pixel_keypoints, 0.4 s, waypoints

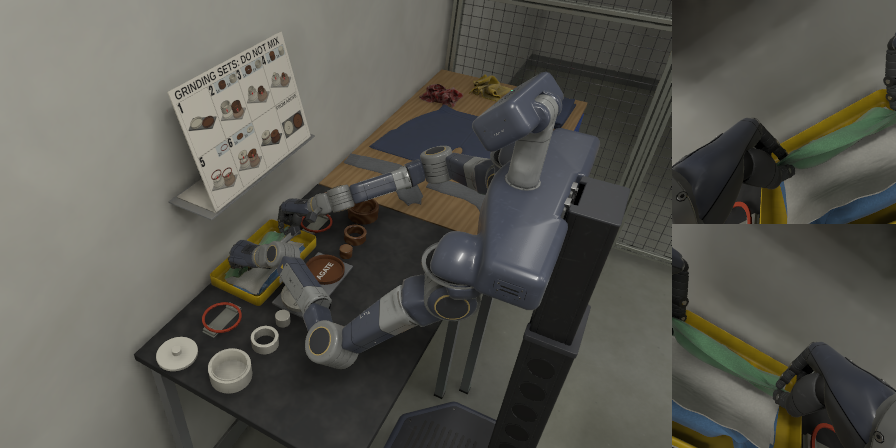R -163 17 1732, -38 71 59, -82 -56 15, 0, tips 15 34 124, 17 49 125, 7 45 62, -10 43 56, -22 42 51. L -260 116 1606, -20 53 83, 82 55 -16, 0, tips 14 -36 125, 17 -50 125, 6 -45 63, -10 -43 56, -22 -42 51. Base. Camera 1170, 1 -78 -63

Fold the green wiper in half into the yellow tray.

R462468501452514501447510501t501510497i501493498m500499502r499500500l501499501 L415532502416567501411561502t501486495i502512495m500500501r500500500l501501501
